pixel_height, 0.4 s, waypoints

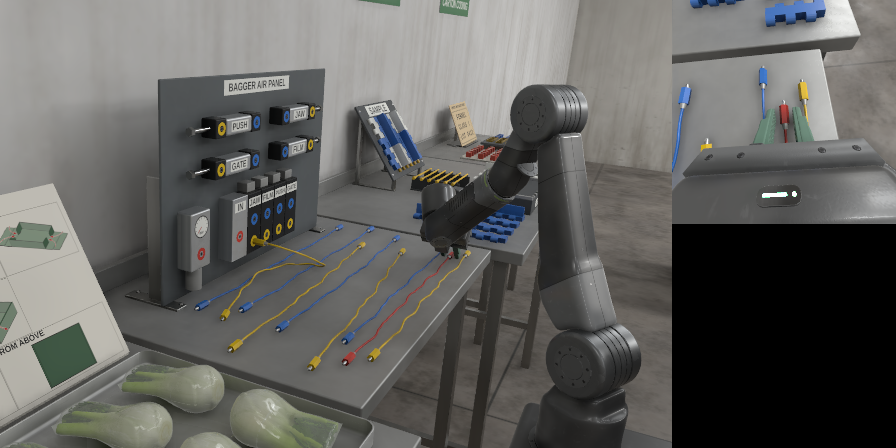R 318 521 1536, 30 71 64, 90 0 -43, 24. Base. Camera 538, 2 29 96, 100 -6 0

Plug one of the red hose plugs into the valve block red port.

R449251017500500500476 B500500500
